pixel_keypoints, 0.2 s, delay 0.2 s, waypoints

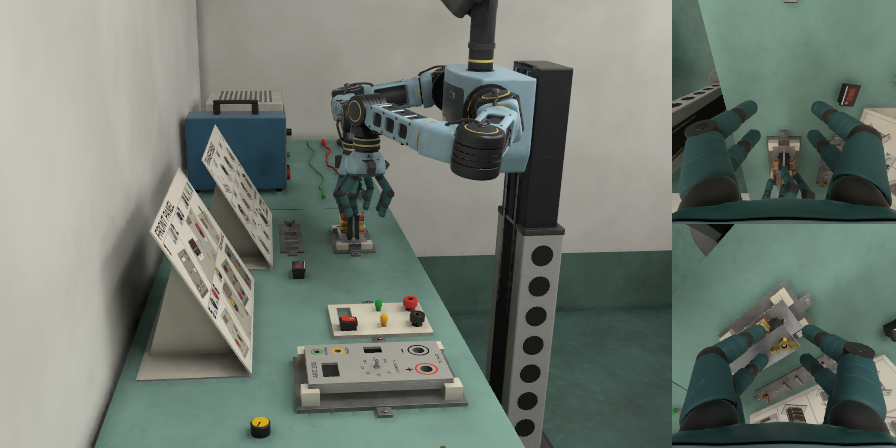R 45 -44 1818, -1 95 31, -51 26 -82, 37, tips 19 -27 131, 19 27 131, -19 26 131, -19 -26 131. L 64 -34 1626, -1 95 31, -100 2 -9, 55, tips 19 36 131, 19 -35 131, -19 -35 131, -19 36 131. Base. Camera 635, 1 -95 -31

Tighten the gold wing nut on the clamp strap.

R516402499512468498518476500i500500500m500499500r500500500 L529397500509476500545476500t500500500i500500500m500500500r500501500 B500500500
